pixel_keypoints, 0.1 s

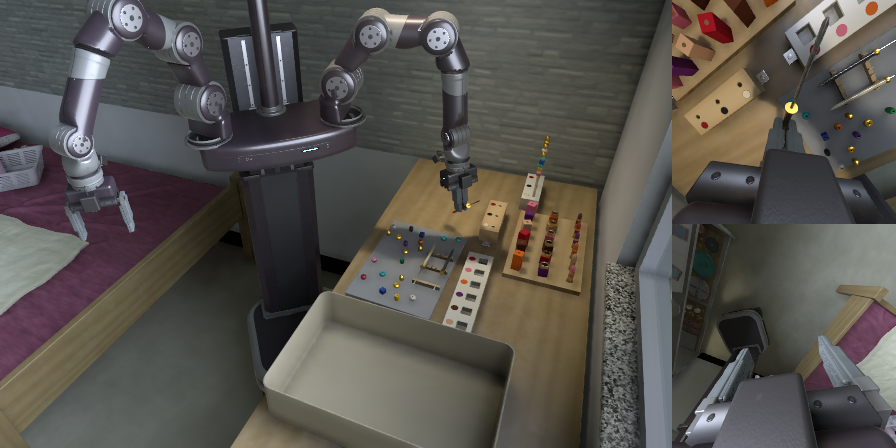R -526 12 1125, 5 80 59, -97 19 -18, 94. L 368 -53 1447, 19 85 49, -93 32 -20, 6. Base. Camera 951, -4 -81 -59

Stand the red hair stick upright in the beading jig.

R254440500297499500246513500 L622406519626464511631460511 B500500500
